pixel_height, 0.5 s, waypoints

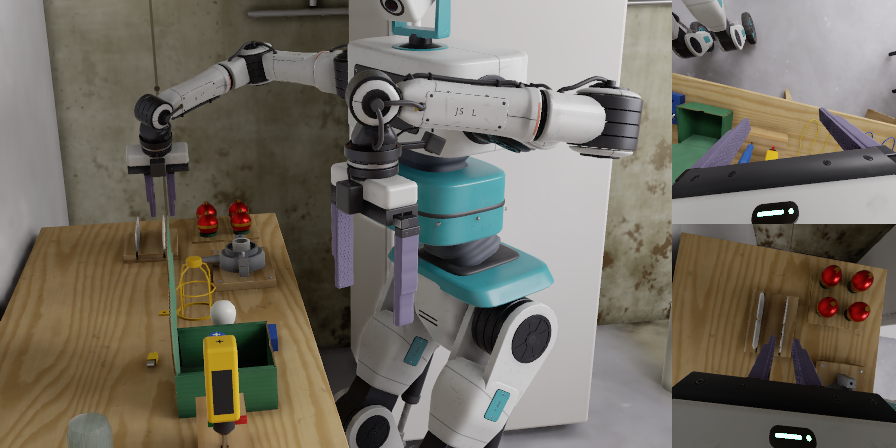R -398 632 1905, -6 94 33, 99 0 17, 30. L 42 471 1058, 0 100 0, 52 0 -86, 128. Base. Camera 744, 0 33 94, 100 1 0

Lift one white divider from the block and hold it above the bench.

R162232056500500500500 B500500500
